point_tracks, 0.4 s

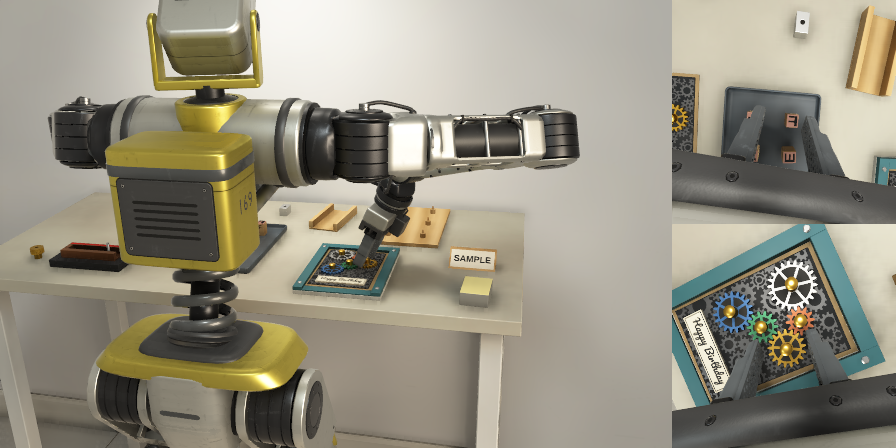R 59 60 1420, -35 80 49, 44 -32 84, 47. L -187 -73 1596, 19 72 67, 93 10 -37, 40. Base. Camera 1387, -3 -94 -35
0: (388.4, 204.1, 1.361)
1: (357.8, 260.0, 1.392)
2: (371.6, 247.7, 1.448)
10: (234.7, 147.0, 1.516)
11: (262.1, 191.0, 1.585)
12: (238.1, 188.8, 1.607)
base: (0.000, 0.000, 0.000)

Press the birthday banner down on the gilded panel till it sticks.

0: (388.4, 206.6, 1.363)
1: (357.9, 262.3, 1.394)
2: (371.7, 250.0, 1.450)
10: (234.6, 147.0, 1.516)
11: (262.0, 191.0, 1.585)
12: (238.0, 188.8, 1.607)
